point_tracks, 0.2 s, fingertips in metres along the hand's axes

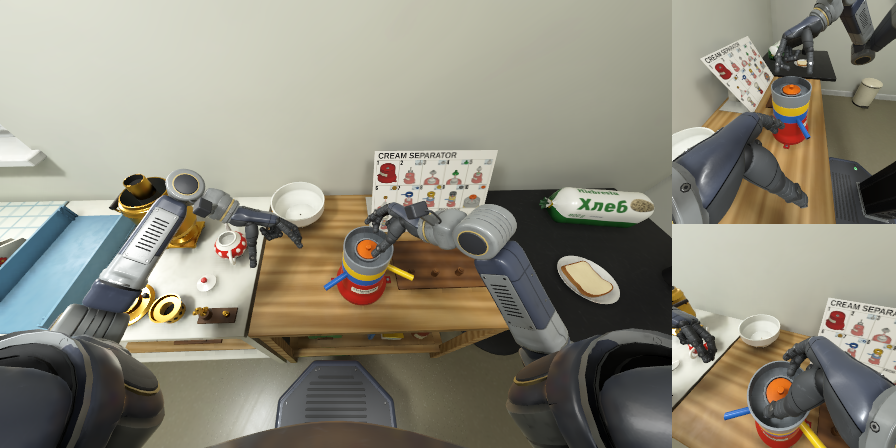R 89 27 537, -57 53 63, -7 -79 61, 63, tips 15 1 126, 18 93 127, 4 65 116, -10 40 66, -21 39 60. L -147 71 554, 28 90 34, -87 38 -30, 96, tips 15 12 123, 24 -106 124, 7 -106 125, -10 -40 67, -22 -39 59. Base. Head 0 52. Camera 713, 0 -61 -79
0: (411.5, 205.3, 0.461)
1: (375.3, 249.3, 0.511)
2: (369.4, 220.9, 0.562)
3 thumb: (0.015, 0.001, 0.126)
4 index: (0.018, 0.093, 0.127)
5 middle: (0.004, 0.065, 0.116)
6 ring: (-0.010, 0.040, 0.066)
7 little: (-0.021, 0.039, 0.060)
10: (256.2, 207.1, 0.513)
11: (252.5, 262.0, 0.537)
12: (297.2, 242.2, 0.571)
13 thumb: (0.015, 0.012, 0.123)
14 index: (0.024, -0.106, 0.124)
15 middle: (0.007, -0.106, 0.125)
16 ring: (-0.010, -0.040, 0.067)
17 little: (-0.022, -0.039, 0.059)
base: (0.000, 0.000, 0.000)
head: (-0.001, 0.909)

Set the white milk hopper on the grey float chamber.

0: (411.5, 205.3, 0.461)
1: (376.6, 255.7, 0.501)
2: (368.4, 215.8, 0.572)
3 thumb: (0.015, -0.012, 0.123)
4 index: (0.023, 0.106, 0.124)
5 middle: (0.006, 0.103, 0.125)
7 little: (-0.022, 0.039, 0.060)
15 middle: (0.006, -0.107, 0.125)
16 ring: (-0.010, -0.040, 0.066)
17 little: (-0.021, -0.039, 0.059)
head: (0.002, 0.908)
